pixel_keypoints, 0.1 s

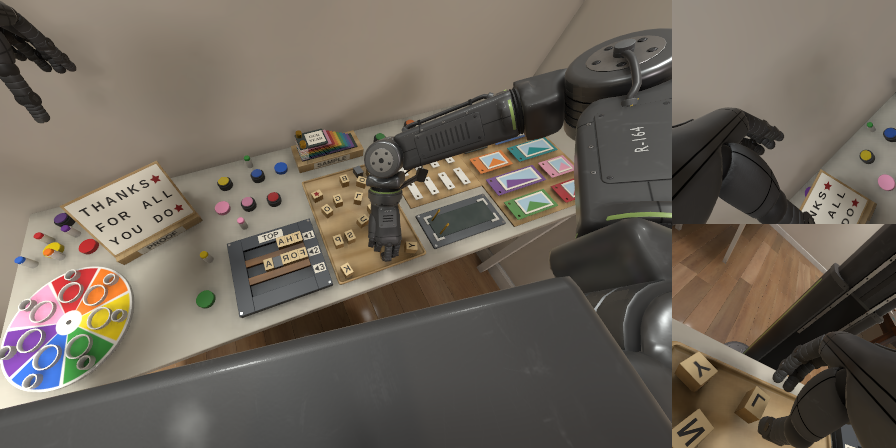R 111 46 579, 0 48 88, 6 88 -48, 32, tips 12 17 104, 20 62 105, 6 61 105, -8 34 55, -18 33 50. L -346 -167 314, 0 48 88, 22 86 -47, 81, tips 13 10 103, 18 -89 104, 3 -90 105, -11 -90 102, -24 -88 86. Base. Head -13 61. Camera 589, 0 -48 -88

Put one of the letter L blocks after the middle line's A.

R562492519549518513552544519t500501500i500499500m500500500r500500500l500500500 L107112500204335501228259500 B500500500
